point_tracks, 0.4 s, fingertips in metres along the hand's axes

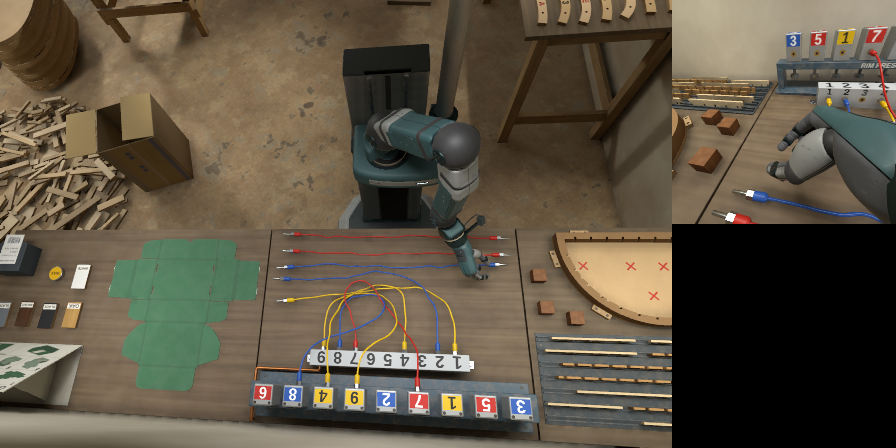R 461 138 1295, 77 28 57, -16 95 -26, 12, tips 15 28 125, 16 65 126, 7 44 74. Base. Camera 1388, -14 -37 -92
0: (461.5, 258.9, 1.227)
1: (485.5, 263.1, 1.299)
2: (484.8, 273.2, 1.290)
3 thumb: (0.015, 0.028, 0.125)
4 index: (0.016, 0.065, 0.126)
5 middle: (0.007, 0.044, 0.074)
base: (0.000, 0.000, 0.000)

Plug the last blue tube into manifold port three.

0: (464.1, 253.2, 1.261)
1: (484.9, 256.7, 1.340)
2: (485.6, 266.4, 1.329)
3 thumb: (0.015, 0.027, 0.124)
4 index: (0.015, 0.065, 0.126)
